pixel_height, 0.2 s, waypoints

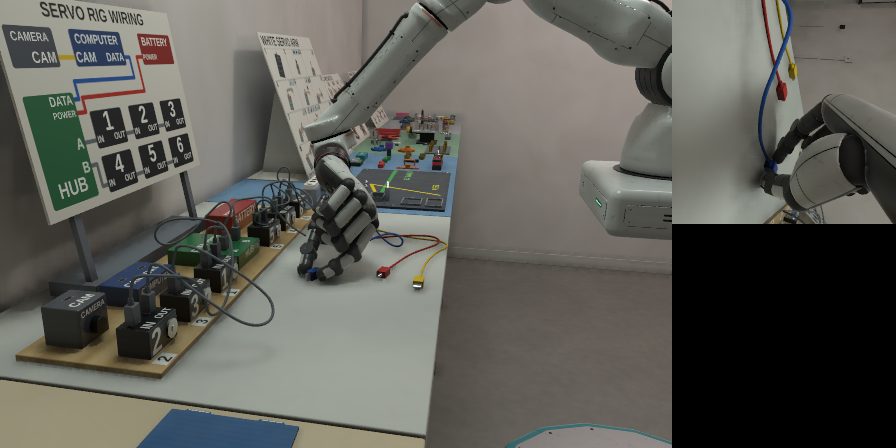R -32 318 876, -52 60 -61, 76 0 -65, 0, tips 31 48 177, 30 86 178, 8 53 98, -14 52 85, -30 52 79. Base. Camera 344, 0 28 96, 100 -1 0

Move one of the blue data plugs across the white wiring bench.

R313248050499501499502t502498499i500500500m500499501r500499501l502499501 B500500500
